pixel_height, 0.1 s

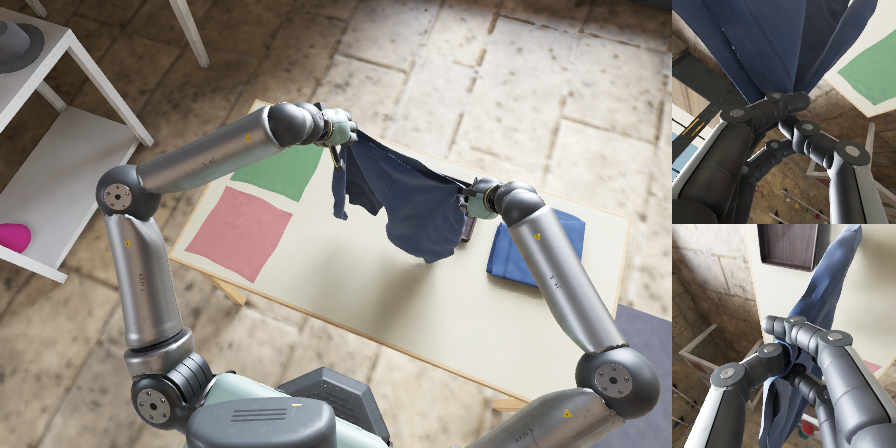R 286 962 459, -11 88 47, -29 42 -86, 0, tips 0 2 142, 23 -8 141, 0 17 151, -23 -8 141. L -10 865 581, 32 82 47, -92 40 -7, 0, tips 0 5 141, 23 12 141, 0 -8 150, -23 12 141. Base. Camera 1443, -3 93 38, 100 3 0

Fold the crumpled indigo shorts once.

R473189496503504496500t500517488i500500500m500473489r500499499 L344128573495484492500t500489493i500500500m500521490r500499500 B500500500
